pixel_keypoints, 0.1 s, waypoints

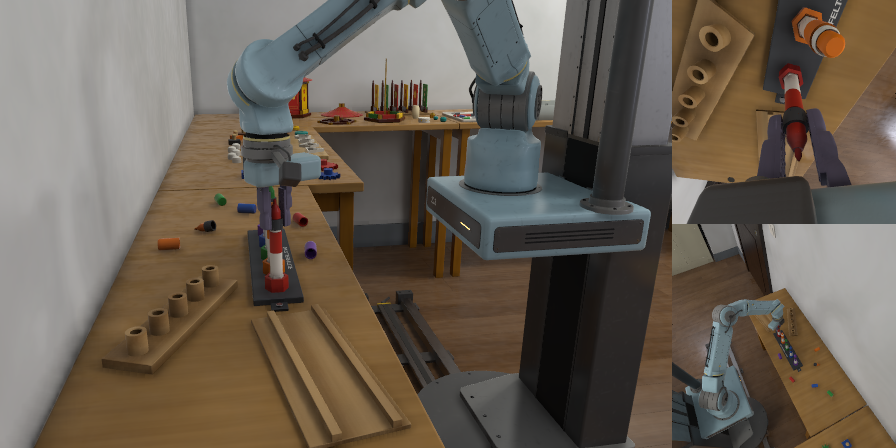R -94 -6 817, -1 95 30, 80 -18 58, 20. Base. Camera 361, 0 -95 -30

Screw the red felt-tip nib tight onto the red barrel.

R429367509424492523439493494 B500500500
